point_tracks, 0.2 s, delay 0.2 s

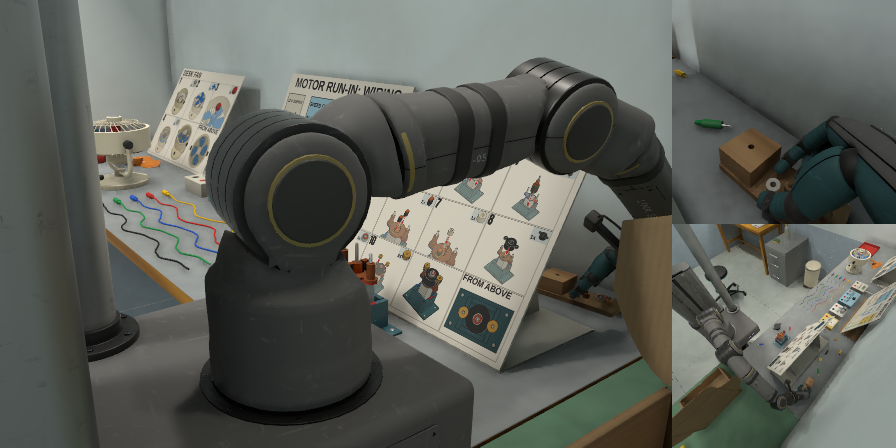R 367 97 967, -51 66 55, 53 -26 80, 11, tips 12 23 104, 13 56 105, 5 37 63. Base. Camera 411, -1 -95 -30
0: (638.7, 235.3, 0.900)
1: (575.4, 290.6, 0.954)
2: (580.1, 283.5, 0.979)
3: (0.012, 0.023, 0.104)
4: (0.013, 0.056, 0.105)
5: (0.005, 0.037, 0.063)
base: (0.000, 0.000, 0.000)

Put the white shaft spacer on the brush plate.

0: (638.7, 237.9, 0.901)
1: (575.5, 293.0, 0.955)
2: (580.2, 285.9, 0.980)
4: (0.013, 0.057, 0.105)
